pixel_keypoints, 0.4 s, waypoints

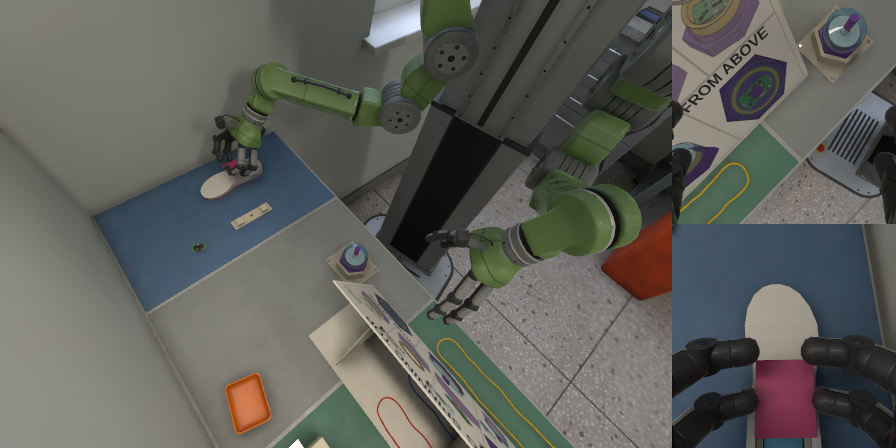R -288 -150 878, -55 71 43, -62 -70 36, 23, tips 18 -21 129, 18 18 128, -18 25 130, -18 -25 130. L 190 95 605, -48 40 78, 13 -85 51, 126, tips 18 74 147, 18 -74 147, -18 -74 147, -18 74 147. Base. Camera 1553, 9 -52 -85

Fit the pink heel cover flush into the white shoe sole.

R420358524405419525398407521t500500500i500500500m500493497r500507497 L659544500 B500501499
